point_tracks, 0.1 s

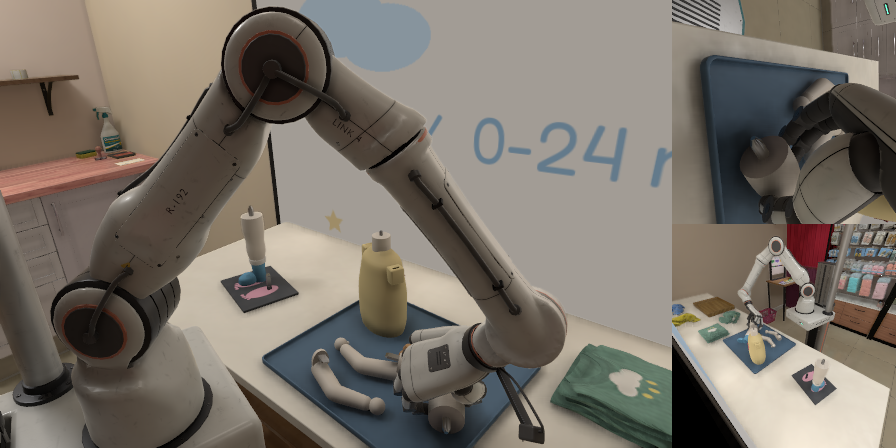R 189 303 762, 33 56 76, -94 15 29, 48, tips 21 32 176, 33 102 178, 9 101 178, -14 57 86, -30 57 77. Base. Camera 618, -6 -93 -37
0: (433.7, 379.1, 0.670)
1: (465.0, 398.4, 0.752)
2: (424.6, 399.7, 0.772)
3: (0.021, 0.032, 0.176)
4: (0.033, 0.102, 0.178)
5: (0.009, 0.101, 0.178)
6: (-0.014, 0.057, 0.086)
7: (-0.030, 0.057, 0.077)
base: (0.000, 0.000, 0.000)

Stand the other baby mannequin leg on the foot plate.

0: (433.6, 373.5, 0.667)
1: (460.6, 393.6, 0.751)
2: (428.7, 394.7, 0.767)
3: (0.024, 0.062, 0.169)
4: (0.032, 0.086, 0.175)
5: (0.008, 0.085, 0.173)
6: (-0.015, 0.058, 0.083)
7: (-0.030, 0.058, 0.075)
